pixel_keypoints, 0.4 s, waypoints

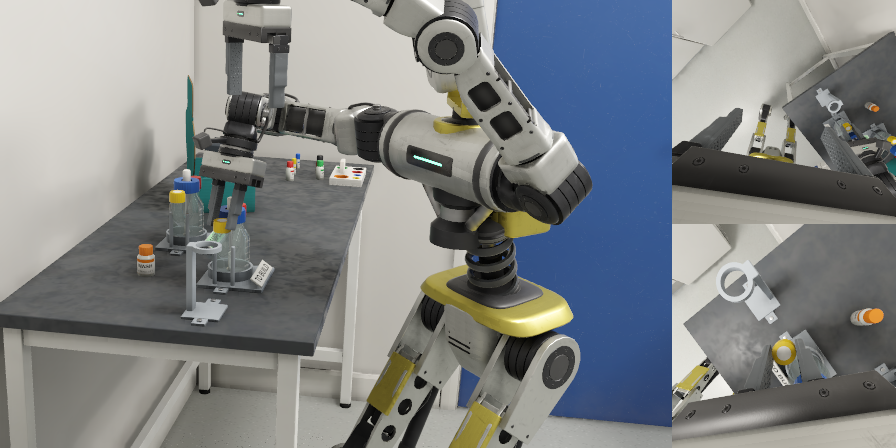R -207 -5 1590, -20 98 0, -87 -18 46, 31. L -113 -183 1219, -5 96 28, -56 -26 79, 110. Base. Camera 592, 5 -96 -28

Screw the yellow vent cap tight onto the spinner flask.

R403400497397501495376490506 L420171500 B500500500
